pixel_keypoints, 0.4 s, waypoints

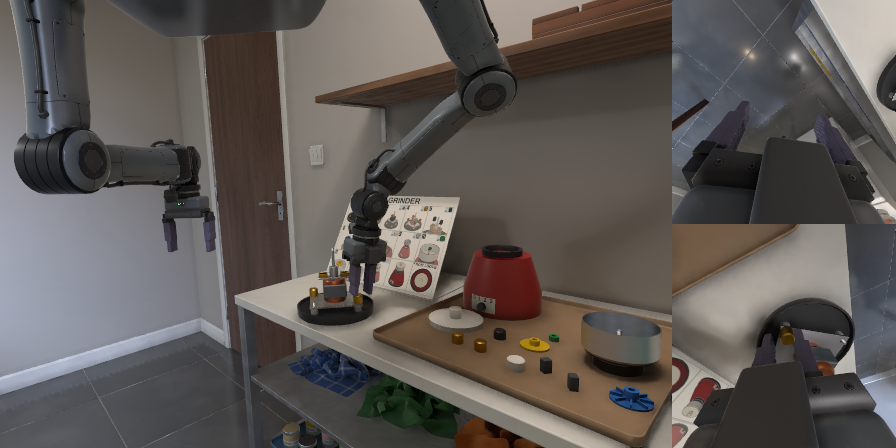R 61 158 955, -8 98 20, -88 2 -47, 29. L -358 55 975, 5 99 14, 98 -2 -20, 94. Base. Camera 365, -5 -99 -14

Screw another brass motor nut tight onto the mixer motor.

R526524502526591511516599493 L351460500 B500500500
